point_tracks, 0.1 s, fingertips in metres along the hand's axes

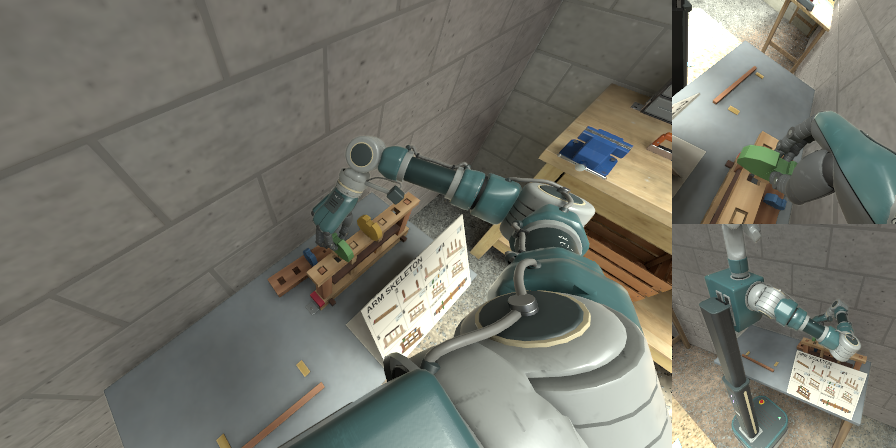R 1 41 654, 5 60 80, -77 53 -35, 12, tips 15 32 124, 24 58 126, 7 59 125, -10 43 56, -22 42 51. Base. Head -27 56. Camera 866, 0 -56 -83
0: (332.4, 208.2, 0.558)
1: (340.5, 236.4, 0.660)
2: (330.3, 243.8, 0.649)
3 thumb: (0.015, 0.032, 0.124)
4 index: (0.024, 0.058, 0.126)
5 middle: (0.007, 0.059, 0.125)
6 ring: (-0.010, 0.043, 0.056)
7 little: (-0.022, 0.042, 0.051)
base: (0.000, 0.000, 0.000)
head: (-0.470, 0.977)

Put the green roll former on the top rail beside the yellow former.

0: (332.6, 209.8, 0.563)
1: (338.8, 238.9, 0.662)
2: (332.4, 243.6, 0.655)
3 thumb: (0.018, 0.057, 0.114)
4 index: (0.021, 0.044, 0.120)
5 middle: (0.006, 0.048, 0.119)
7 little: (-0.021, 0.042, 0.051)
